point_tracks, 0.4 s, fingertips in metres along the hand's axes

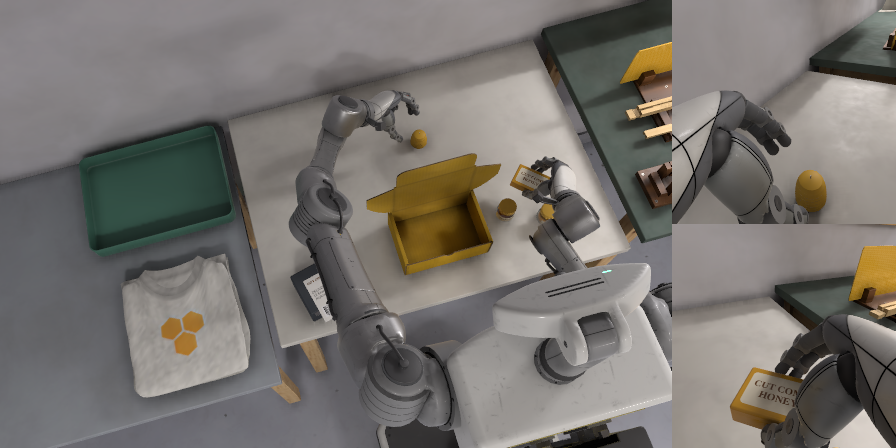R 483 -108 1596, -36 1 93, 49 -85 20, 52, tips 13 15 134, 25 83 136, 6 83 135, -11 45 61. L 181 -257 1672, 54 44 72, -41 88 -23, 65, tips 12 -10 134, 25 -91 136, 7 -92 135, -11 -43 71. Base. Camera 1561, -6 -37 -93
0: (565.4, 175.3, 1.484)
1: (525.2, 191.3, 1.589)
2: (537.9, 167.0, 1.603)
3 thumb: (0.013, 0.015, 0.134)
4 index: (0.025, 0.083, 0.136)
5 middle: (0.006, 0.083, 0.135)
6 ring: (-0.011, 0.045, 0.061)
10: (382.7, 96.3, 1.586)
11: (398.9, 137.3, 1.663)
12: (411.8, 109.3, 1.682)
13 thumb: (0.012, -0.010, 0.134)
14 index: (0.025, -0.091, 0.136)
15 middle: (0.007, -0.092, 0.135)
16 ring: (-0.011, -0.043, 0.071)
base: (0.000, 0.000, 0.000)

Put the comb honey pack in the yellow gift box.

0: (536.5, 196.1, 1.446)
1: (498.3, 209.9, 1.550)
2: (507.9, 189.5, 1.563)
3 thumb: (0.013, 0.028, 0.132)
4 index: (0.025, 0.078, 0.135)
5 middle: (0.007, 0.076, 0.134)
6 ring: (-0.011, 0.046, 0.060)
10: (382.9, 96.3, 1.586)
11: (398.9, 137.4, 1.663)
12: (411.8, 109.3, 1.682)
14 index: (0.026, -0.092, 0.135)
16 ring: (-0.011, -0.043, 0.072)
